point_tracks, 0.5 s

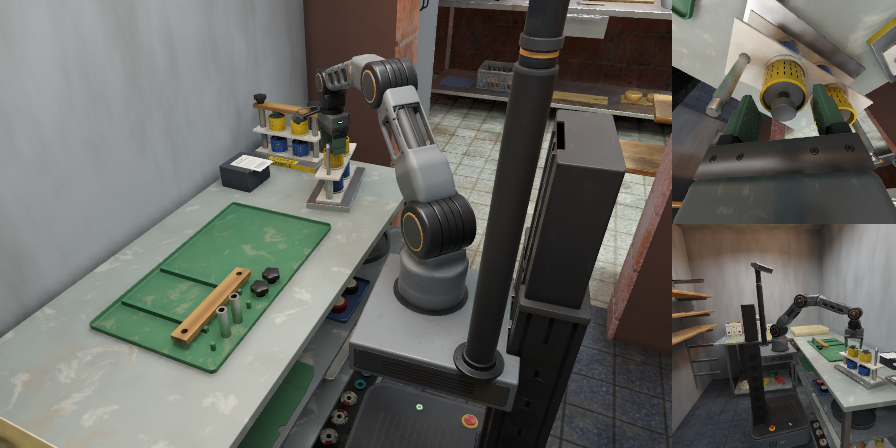R -8 -228 1446, 2 83 55, -44 -49 75, 65. Base. Camera 1575, -2 -84 -55
0: (331.1, 104.0, 1.380)
1: (338.7, 149.6, 1.414)
2: (325.9, 138.8, 1.478)
base: (0.000, 0.000, 0.000)

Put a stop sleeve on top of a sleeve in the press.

0: (330.6, 80.3, 1.344)
1: (338.4, 127.7, 1.378)
2: (325.2, 117.6, 1.442)
